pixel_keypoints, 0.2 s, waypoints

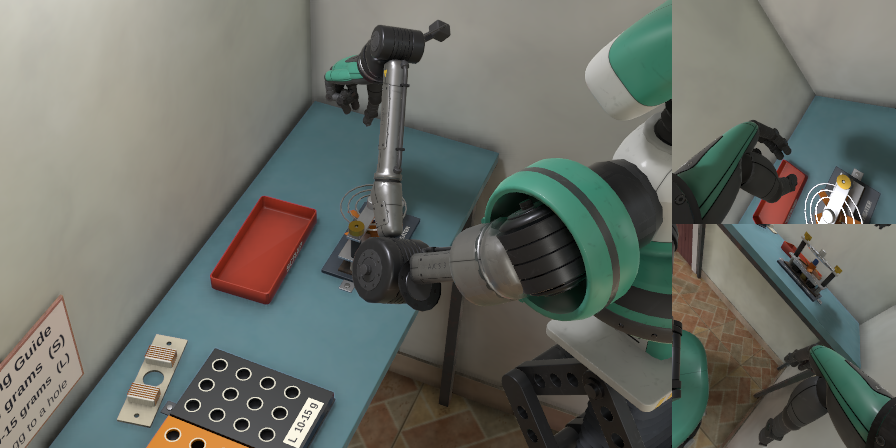R 454 41 1881, 0 71 70, -99 -10 10, 96, tips 15 -12 123, 21 106 124, 4 106 125, -12 107 122, -28 104 102. L 39 -186 1722, 0 72 70, 60 56 -58, 29, tips 15 -25 124, 23 -68 125, 6 -69 126, -10 -40 66, -21 -39 60. Base. Camera 2123, 0 -71 -70

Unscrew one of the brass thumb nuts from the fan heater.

R761462498782539498717528499t500500500m500500500r500500500l500500500 L523242499531345498511321500t500500500i500500500m500500500r500500499l500500500 B504492484
